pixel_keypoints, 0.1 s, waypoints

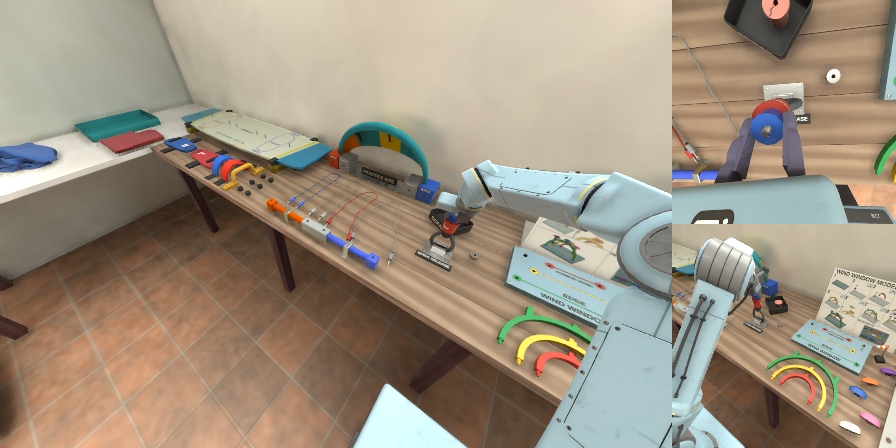R 383 -17 692, 21 41 89, 87 34 -36, 31. Base. Camera 1459, 0 -72 -69

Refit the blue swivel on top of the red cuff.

R635461502614487498629493503 B500501500
